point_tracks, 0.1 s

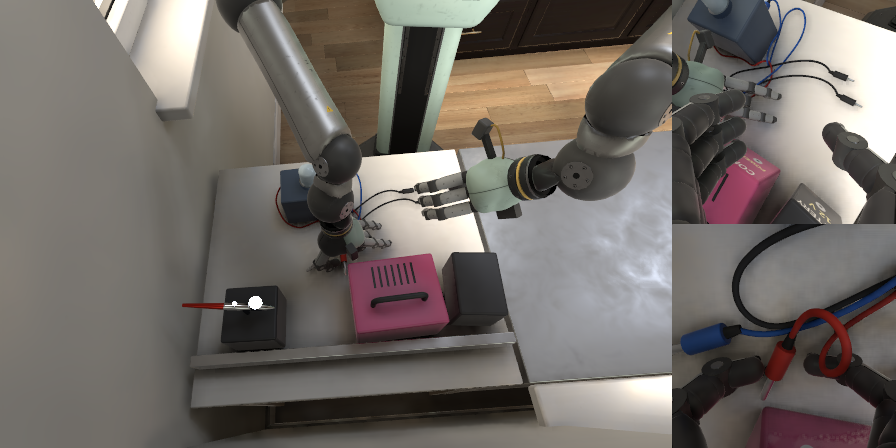R 21 77 763, 13 51 85, 85 -49 16, 28, tips 0 -24 129, 23 102 129, 0 22 130, -23 97 134. L 185 -55 602, -48 5 88, 82 -34 46, 60, tips 0 40 145, 23 -38 146, 0 -38 147, -23 -38 147. Base. Camera 1470, -6 -47 -88
0: (338.0, 231.6, 0.660)
1: (335.4, 263.3, 0.759)
2: (353.6, 252.4, 0.766)
3: (0.000, -0.024, 0.129)
4: (0.023, 0.102, 0.129)
5: (0.000, 0.022, 0.130)
6: (-0.023, 0.097, 0.134)
10: (502.4, 181.5, 0.497)
11: (455.5, 185.3, 0.621)
12: (424.6, 198.9, 0.584)
13: (0.000, 0.040, 0.145)
14: (0.023, -0.038, 0.146)
15: (0.000, -0.038, 0.147)
16: (-0.023, -0.038, 0.147)
base: (0.000, 0.000, 0.000)

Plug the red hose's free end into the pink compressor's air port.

0: (337.9, 231.1, 0.661)
1: (334.5, 262.1, 0.760)
2: (353.2, 251.3, 0.768)
4: (0.023, 0.103, 0.129)
5: (0.000, 0.022, 0.131)
6: (-0.023, 0.101, 0.131)
10: (502.5, 181.5, 0.497)
11: (455.6, 185.2, 0.621)
12: (424.6, 198.9, 0.584)
14: (0.023, -0.037, 0.146)
